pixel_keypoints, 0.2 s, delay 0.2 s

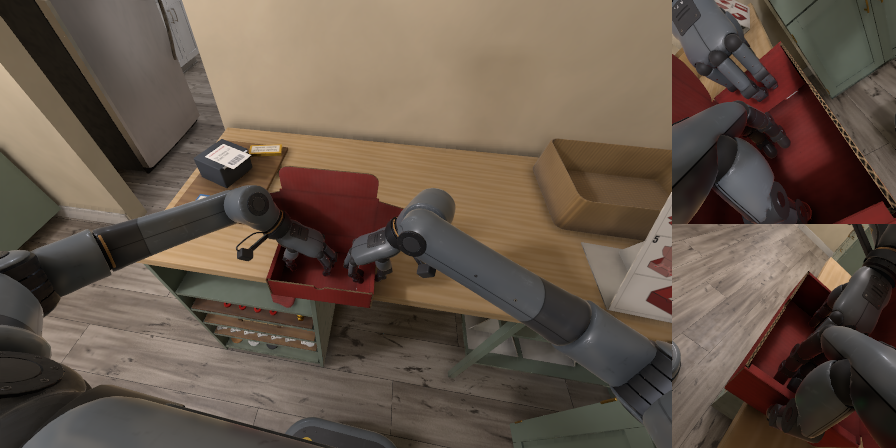R 75 117 635, 11 65 75, -98 -5 18, 21, tips 17 30 123, 25 66 124, 6 68 124, -14 42 57. L -63 104 685, 0 63 77, -100 -5 4, 61, tips 17 -8 124, 27 -86 124, 6 -86 124, -13 -40 67. Base. Head 12 50. Camera 1409, 0 -64 -76

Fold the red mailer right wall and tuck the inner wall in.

R529531515538579512529578508t502525491i499488497m500489496r500500501 L468523515456565511487568512t502499500i500500501m500503501r500500499 B500500500
